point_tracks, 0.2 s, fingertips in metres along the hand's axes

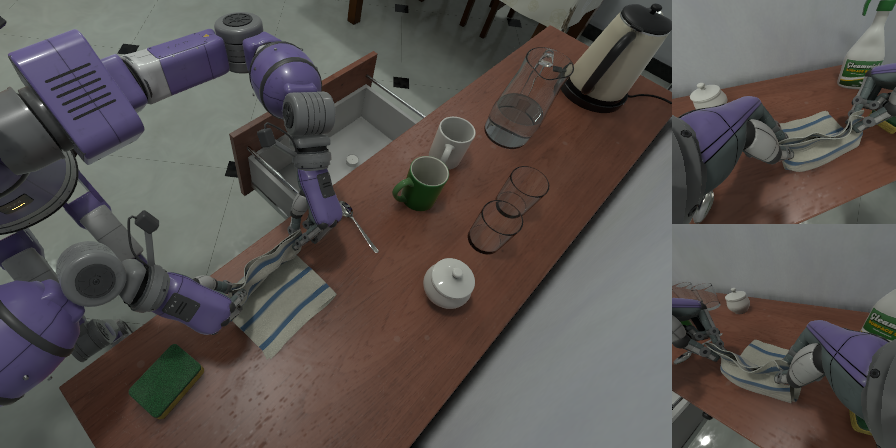R -162 112 651, 25 1 97, 77 60 -21, 0, tips 15 37 125, 16 52 126, 7 45 63, -10 43 56. L -69 31 709, -45 69 57, -68 -68 28, 0, tips 15 -38 125, 20 -51 126, 7 -45 63, -10 -43 56. Camera 1545, 8 -52 -85
0: (192.4, 305.3, 0.535)
1: (232.0, 287.6, 0.653)
2: (240.8, 295.3, 0.649)
3 thumb: (0.015, 0.037, 0.125)
4 index: (0.016, 0.052, 0.126)
5 middle: (0.007, 0.045, 0.063)
6 ring: (-0.010, 0.043, 0.056)
10: (325.6, 191.1, 0.641)
11: (292.7, 236.4, 0.712)
12: (300.0, 244.1, 0.706)
13 thumb: (0.015, -0.038, 0.125)
14 index: (0.020, -0.051, 0.126)
15 middle: (0.007, -0.045, 0.063)
16 ring: (-0.010, -0.043, 0.056)

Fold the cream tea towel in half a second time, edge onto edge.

0: (206.8, 319.0, 0.532)
1: (238.0, 296.2, 0.651)
2: (246.9, 304.3, 0.649)
3 thumb: (0.016, 0.054, 0.120)
4 index: (0.019, 0.039, 0.120)
10: (336.1, 207.8, 0.633)
11: (298.4, 244.9, 0.709)
12: (305.4, 253.3, 0.706)
13 thumb: (0.017, -0.054, 0.120)
14 index: (0.019, -0.037, 0.121)
15 middle: (0.007, -0.045, 0.062)
